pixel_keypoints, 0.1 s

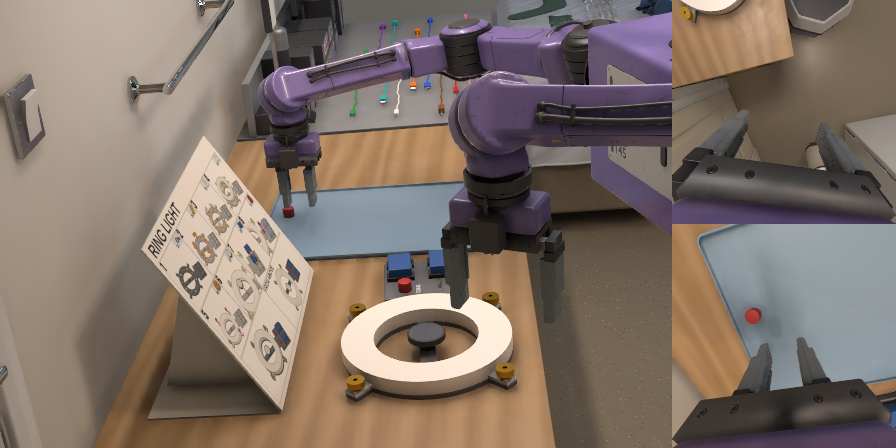R -67 -47 2080, 12 90 41, 98 -4 -20, 37. L 181 82 1196, 11 90 41, 87 11 -48, 94. Base. Camera 868, -12 -90 -41

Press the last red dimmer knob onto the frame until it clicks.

R442364520437453520466451520 L661460500 B500500500
